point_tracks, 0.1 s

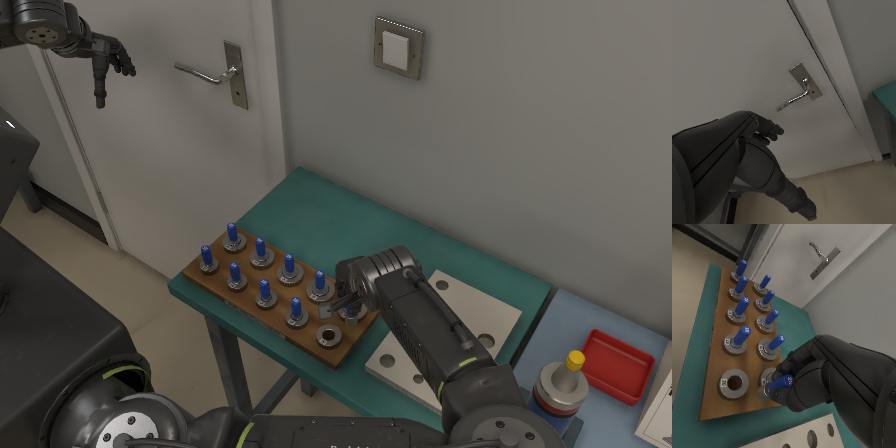R 22 123 936, 1 69 72, -30 -69 66, 7, tips 12 28 104, 20 47 106, 6 50 105, -9 35 48, -18 35 43. L -371 -232 1028, 0 70 72, -25 69 -68, 81, tips 13 10 103, 18 -89 104, 3 -90 105, -11 -90 102, -24 -88 86. Base. Camera 846, 0 -69 -72
0: (350.4, 252.1, 0.849)
1: (352.5, 310.3, 0.927)
2: (346.9, 296.6, 0.945)
3: (0.012, 0.028, 0.104)
4: (0.020, 0.047, 0.106)
5: (0.006, 0.050, 0.105)
6: (-0.009, 0.035, 0.048)
7: (-0.018, 0.035, 0.043)
10: (94.1, 18.0, 0.942)
11: (99.2, 101.7, 0.994)
12: (128.7, 69.4, 1.062)
13: (0.013, 0.010, 0.103)
14: (0.018, -0.089, 0.104)
15: (0.003, -0.090, 0.105)
16: (-0.011, -0.090, 0.102)
17: (-0.024, -0.088, 0.086)
base: (0.000, 0.000, 0.000)

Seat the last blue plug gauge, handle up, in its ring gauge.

0: (328.1, 262.3, 0.839)
1: (330.8, 318.7, 0.919)
2: (326.8, 308.3, 0.932)
3: (0.014, 0.042, 0.100)
4: (0.018, 0.039, 0.103)
5: (0.005, 0.043, 0.102)
7: (-0.018, 0.034, 0.044)
10: (94.2, 18.1, 0.942)
11: (99.3, 101.7, 0.994)
12: (128.8, 69.3, 1.062)
